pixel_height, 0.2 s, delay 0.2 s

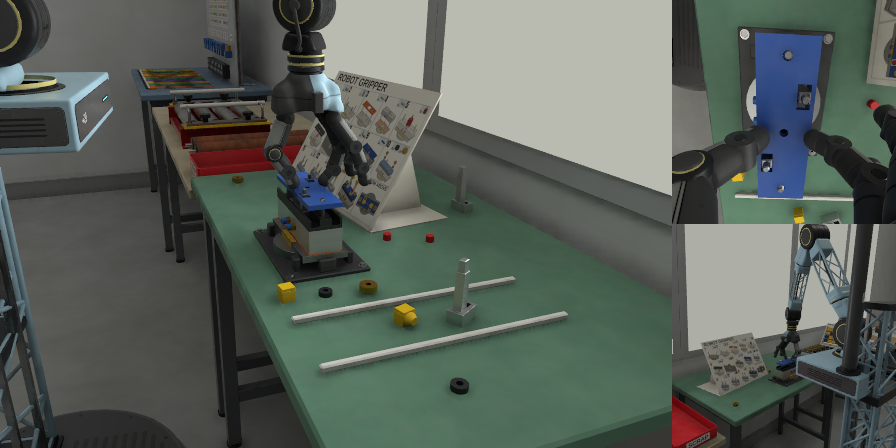R -46 279 943, 0 100 1, 93 -1 36, 33, tips 0 -26 175, 30 95 176, 0 30 178, -30 95 176. Base. Camera 423, 0 36 93, 100 -1 0

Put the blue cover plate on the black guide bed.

R306180135500500500485t500514495i500500500m500477492r500500500 B500500500
